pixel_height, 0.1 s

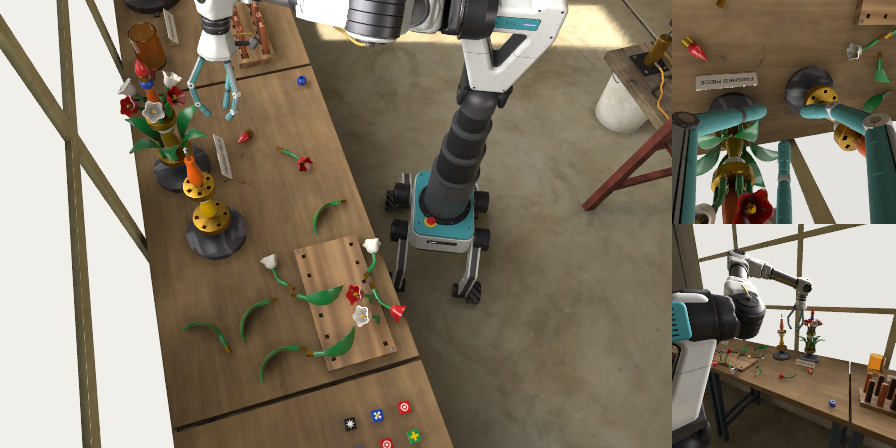R -269 994 871, -9 95 -29, -25 -30 -92, 44, tips 0 -29 200, 24 14 199, -24 14 199. Base. Camera 1289, 1 87 49, 100 -1 0

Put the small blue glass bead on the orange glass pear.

R234097263500497501501t500500500i501500500m499500500 B500500500
